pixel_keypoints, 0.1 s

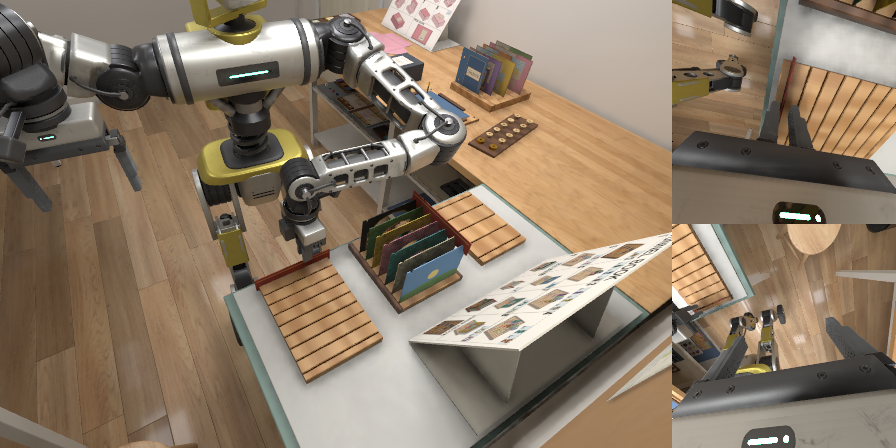R -359 -48 525, -2 68 73, -92 27 -27, 110. L -68 62 787, -2 68 74, 50 65 -58, 14. Base. Camera 700, 2 -68 -73

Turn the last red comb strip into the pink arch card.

L463486498 B500500500
